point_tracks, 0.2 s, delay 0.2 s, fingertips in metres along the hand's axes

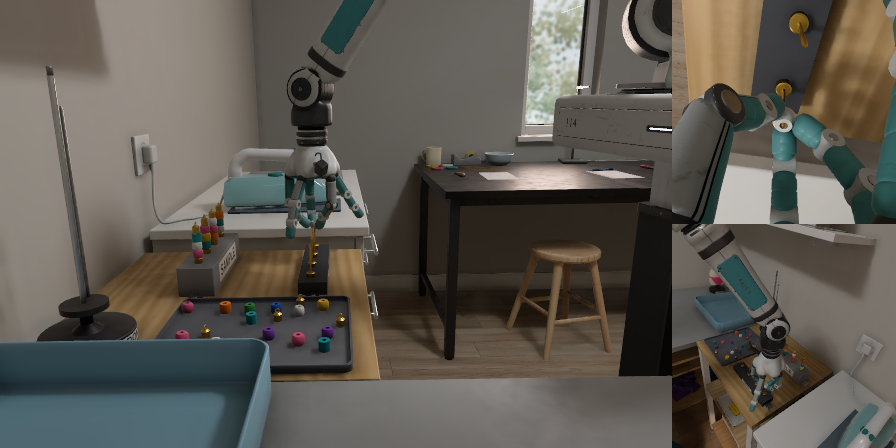R -43 -5 1001, 2 97 24, -74 -15 66, 11, tips 0 -13 146, 90 -29 145, 8 11 145, -8 11 146, -99 -32 141. Base. Camera 313, -2 -97 -24
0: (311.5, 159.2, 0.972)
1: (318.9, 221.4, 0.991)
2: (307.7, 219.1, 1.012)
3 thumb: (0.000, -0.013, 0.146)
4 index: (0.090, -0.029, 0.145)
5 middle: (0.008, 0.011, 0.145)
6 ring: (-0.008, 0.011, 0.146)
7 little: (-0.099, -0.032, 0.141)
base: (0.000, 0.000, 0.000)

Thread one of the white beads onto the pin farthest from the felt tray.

0: (312.1, 174.5, 0.979)
1: (317.3, 235.5, 1.002)
2: (310.2, 233.8, 1.015)
3 thumb: (0.000, -0.008, 0.143)
5 middle: (0.004, 0.007, 0.142)
6 ring: (-0.005, 0.007, 0.143)
7 little: (-0.099, -0.032, 0.140)
